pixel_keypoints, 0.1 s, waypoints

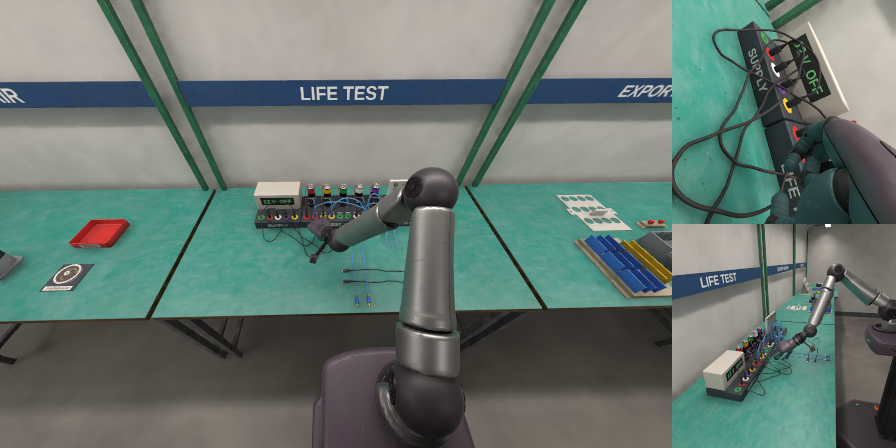R -69 47 943, 6 28 96, -72 -65 23, 12, tips 17 28 107, 17 66 108, 6 43 75, -10 40 66, -21 39 59. Base. Camera 783, 0 -67 -74

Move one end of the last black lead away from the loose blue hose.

R500510493498531484495525484t501500500i500500500m500500500r500500499l500500500 B500500500
